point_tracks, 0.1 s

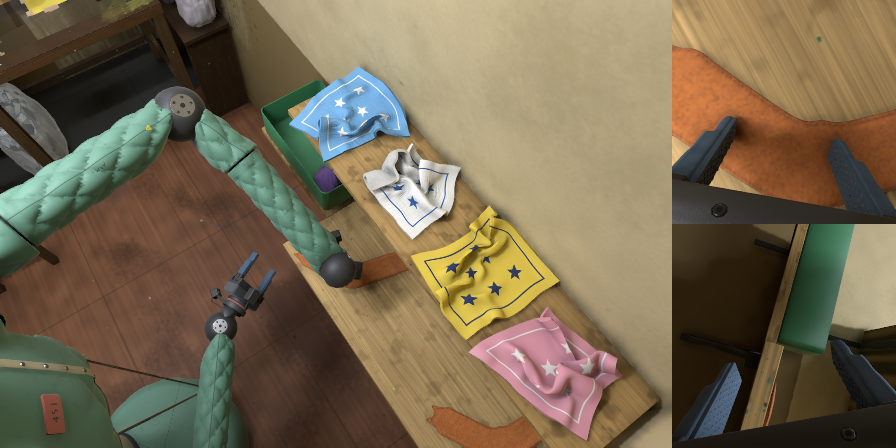R -211 119 1394, 49 -79 37, -45 -60 -67, 80. L 18 123 1363, 6 7 100, 99 11 -7, 81. Base. Camera 2079, -2 -43 -90
0: (238.4, 299.7, 1.350)
1: (271.3, 273.6, 1.428)
2: (252.2, 254.9, 1.361)
10: (339.2, 267.7, 1.243)
11: (359.3, 268.8, 1.359)
12: (323.7, 264.7, 1.366)
base: (0.000, 0.000, 0.000)

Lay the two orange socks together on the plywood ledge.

10: (332.6, 262.6, 1.249)
11: (353.2, 264.2, 1.365)
12: (317.8, 260.1, 1.372)
